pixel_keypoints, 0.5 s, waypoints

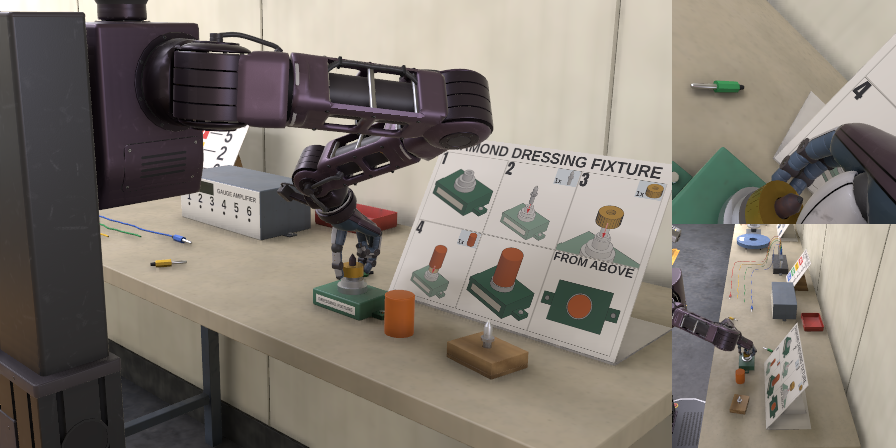R 27 74 1328, -2 97 24, 71 -16 69, 43, tips 13 11 104, 20 67 105, 5 67 105, -9 34 55, -18 33 50. Base. Camera 1322, 0 -97 -25

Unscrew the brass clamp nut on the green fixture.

R517457501497561524537566478t500500500i500500500m500500500r500500500l500500500 B500500500
